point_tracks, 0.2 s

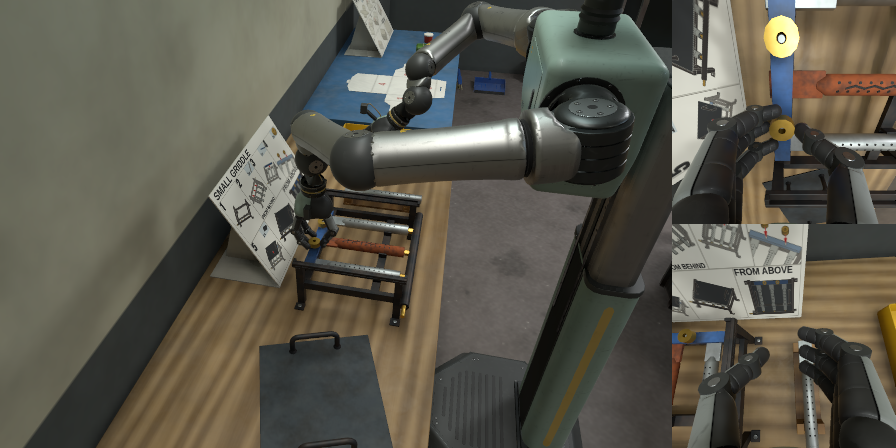R 65 -195 1444, -62 53 58, 19 -62 76, 33, tips 0 -26 145, 23 24 147, 0 25 147, -23 25 147. L -52 39 1276, 0 79 61, 96 18 -24, 27, tips 0 21 145, 23 -12 144, 0 -24 148, -23 -13 144. Base. Camera 933, -1 -79 -62
0: (386.6, 127.1, 1.374)
1: (356.6, 159.2, 1.423)
2: (359.5, 149.5, 1.464)
3: (0.000, -0.026, 0.145)
4: (0.023, 0.024, 0.147)
5: (0.000, 0.025, 0.147)
6: (-0.023, 0.025, 0.147)
10: (312.8, 199.6, 1.202)
11: (323.2, 240.5, 1.270)
12: (305.5, 237.0, 1.281)
13: (0.000, 0.021, 0.145)
14: (0.023, -0.012, 0.144)
15: (0.000, -0.024, 0.148)
16: (-0.023, -0.013, 0.144)
base: (0.000, 0.000, 0.000)

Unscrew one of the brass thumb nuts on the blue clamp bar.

0: (386.6, 127.2, 1.374)
1: (356.6, 159.2, 1.423)
2: (359.5, 149.5, 1.464)
6: (-0.023, 0.024, 0.147)
10: (312.7, 199.6, 1.203)
11: (323.5, 240.5, 1.271)
12: (305.0, 236.9, 1.282)
13: (0.000, 0.022, 0.145)
14: (0.023, -0.014, 0.145)
15: (0.000, -0.026, 0.147)
16: (-0.023, -0.015, 0.144)
